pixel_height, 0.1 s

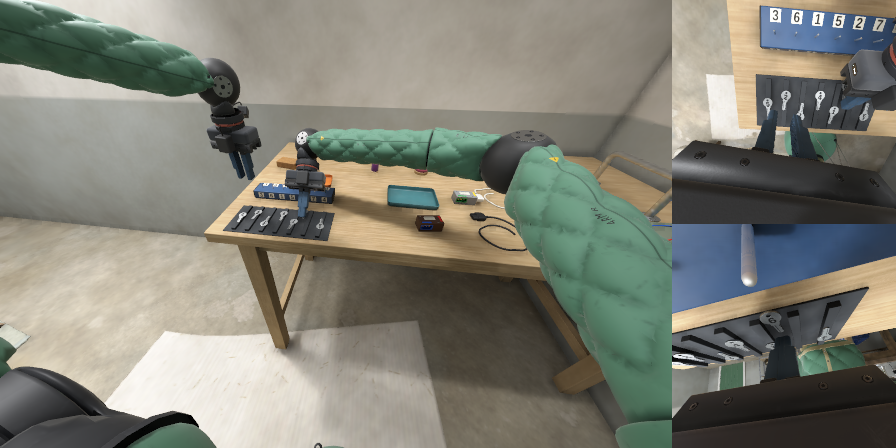R -98 379 536, -10 75 -65, 99 0 -15, 0. L -243 265 558, 2 100 6, 95 0 -30, 20. Camera 405, 0 62 79, 100 0 0

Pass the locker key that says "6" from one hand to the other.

R302213023 L245173139
